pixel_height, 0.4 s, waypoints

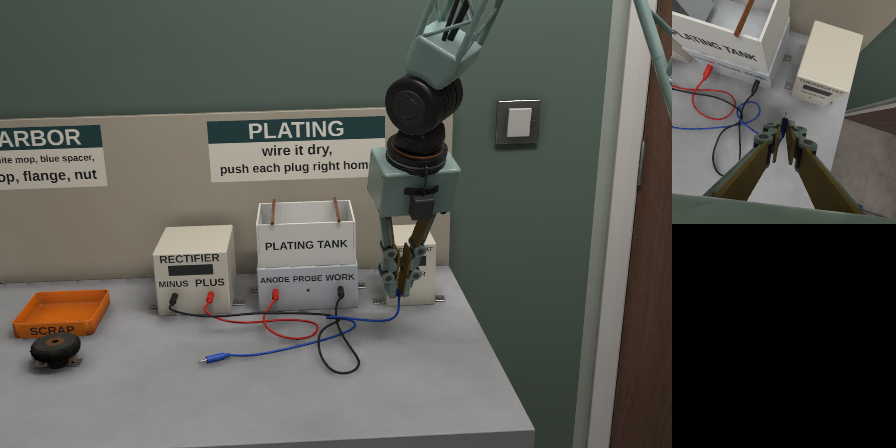R 92 495 1169, -8 95 30, 97 1 23, 10. Base. Camera 584, -1 32 95, 100 2 0

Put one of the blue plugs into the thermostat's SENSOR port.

R415284070502520498490
